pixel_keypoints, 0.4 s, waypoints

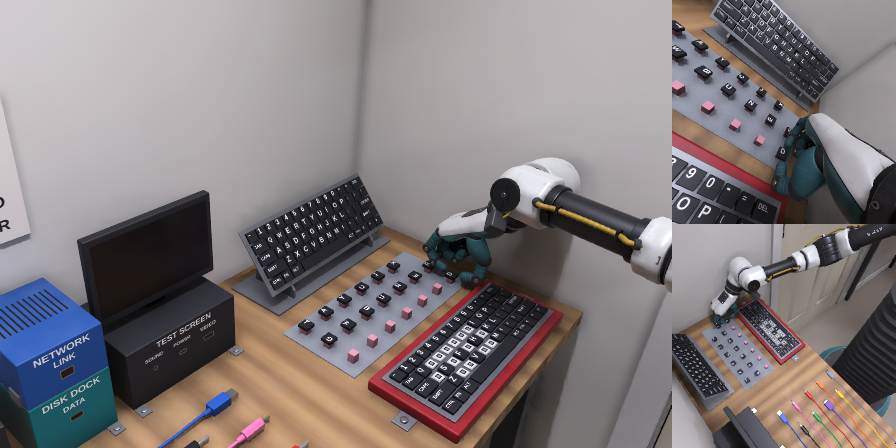R 188 85 986, -5 87 49, -77 -35 54, 13, tips 17 27 107, 17 66 107, 6 43 74, -10 40 66, -21 39 59. Base. Camera 1360, 5 -87 -49

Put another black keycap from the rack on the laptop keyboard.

R625478502620580505607572500t501505500i500492501m500500500r500500500l500500499 B500500500
